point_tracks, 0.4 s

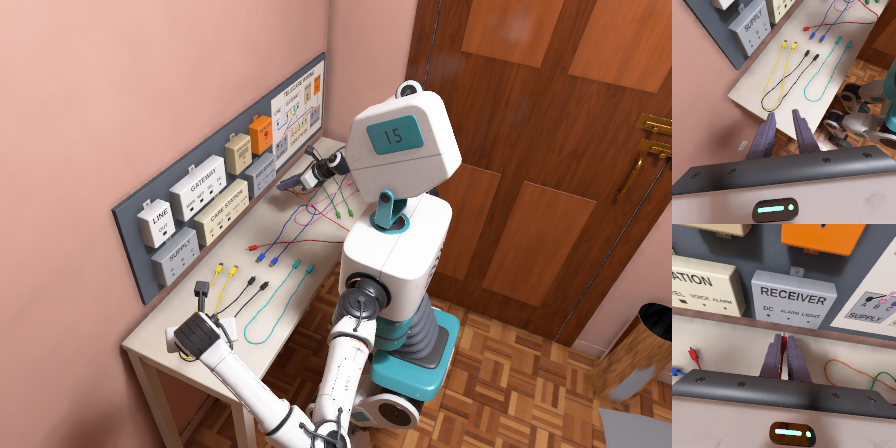R -187 -136 1644, -76 22 61, 39 -59 71, 12. L -286 246 1038, -20 23 95, 97 -13 23, 31. Base. Camera 1117, 6 -75 -66
0: (306.8, 174.8, 1.571)
1: (279.9, 186.7, 1.633)
2: (284.2, 182.0, 1.655)
10: (202.4, 333.7, 0.924)
11: (218.3, 331.5, 1.044)
12: (194.6, 335.7, 1.033)
base: (0.000, 0.000, 0.000)

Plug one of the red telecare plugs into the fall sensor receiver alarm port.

0: (301.8, 172.9, 1.579)
1: (276.2, 183.8, 1.645)
2: (279.0, 180.8, 1.659)
10: (202.4, 333.6, 0.924)
11: (218.3, 331.5, 1.044)
12: (194.6, 335.7, 1.032)
